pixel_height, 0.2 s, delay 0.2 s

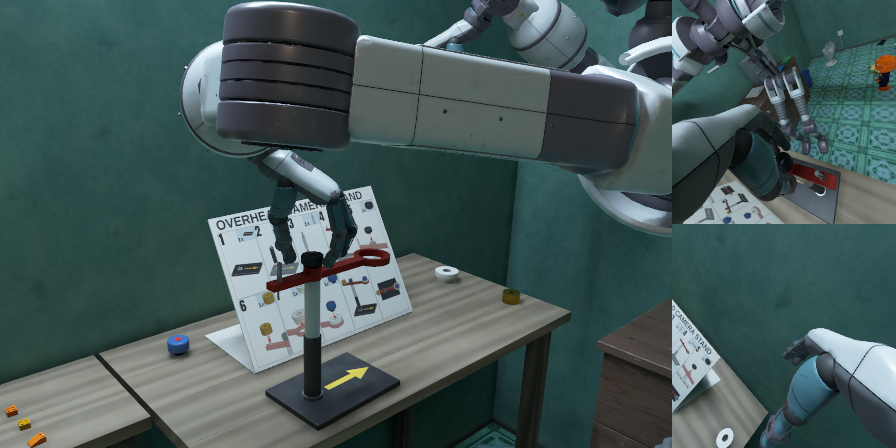R 243 160 1511, 0 100 0, -86 0 51, 119, tips 21 -14 152, 34 130 154, 9 130 155. L -39 352 940, -1 100 -2, -100 -1 5, 43, tips 21 -27 153, 34 -90 155, 9 -93 154. Camera 627, 0 31 95, 100 -1 0

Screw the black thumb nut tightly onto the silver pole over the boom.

R438092467t500500500i500500500m499500500 L310252276501400500503t500502500i499498500m500501500
